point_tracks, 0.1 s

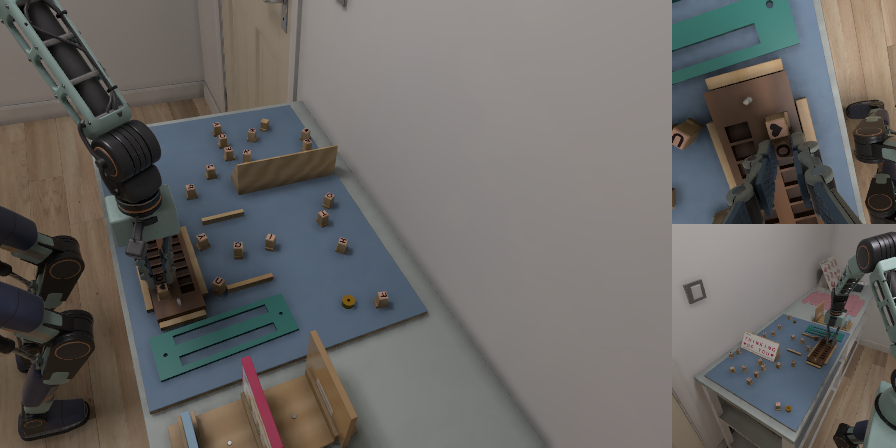R -317 90 864, -11 68 72, -90 24 -37, 17. Base. Camera 781, 11 -69 -72
0: (146.0, 228.3, 0.777)
1: (168.1, 270.7, 0.870)
2: (146.8, 276.4, 0.857)
base: (0.000, 0.000, 0.000)

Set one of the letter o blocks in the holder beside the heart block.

0: (146.2, 228.7, 0.778)
1: (172.4, 269.9, 0.874)
2: (142.5, 278.0, 0.855)
